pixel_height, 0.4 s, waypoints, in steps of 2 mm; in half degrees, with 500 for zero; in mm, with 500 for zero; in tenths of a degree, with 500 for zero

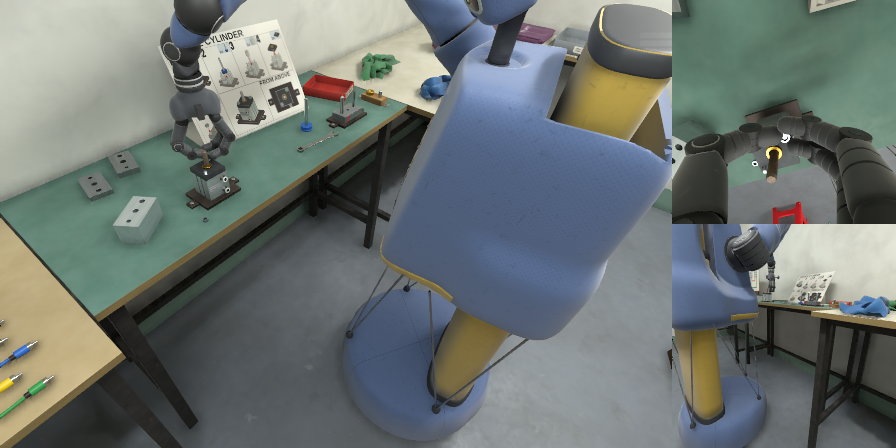R -308 528 789, 0 100 0, 86 0 50, 0, tips 0 -13 159, 15 2 156, -15 15 161. Base. Camera 1420, 3 69 72, 100 -4 0

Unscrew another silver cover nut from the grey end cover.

R204155446501414501500t500509495i500500500m500489495 B500500500
